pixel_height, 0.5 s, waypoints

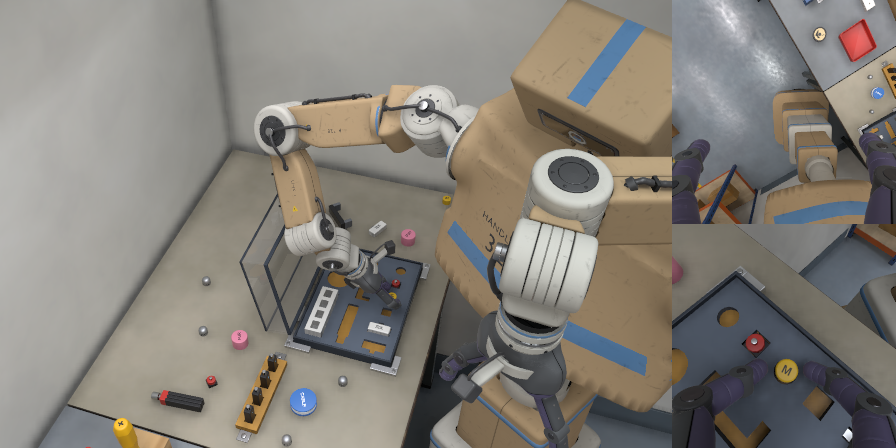R 103 1241 1013, 51 83 21, 39 0 -92, 30, tips 0 -22 146, 0 24 146. L 165 694 401, -2 100 -1, -66 0 75, 126, tips 0 75 146, 0 -74 147. Base. Camera 1275, -1 71 70, 100 1 0

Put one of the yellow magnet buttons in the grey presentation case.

R390290041500500500493t500503498i500489496 L500414581 B500500500
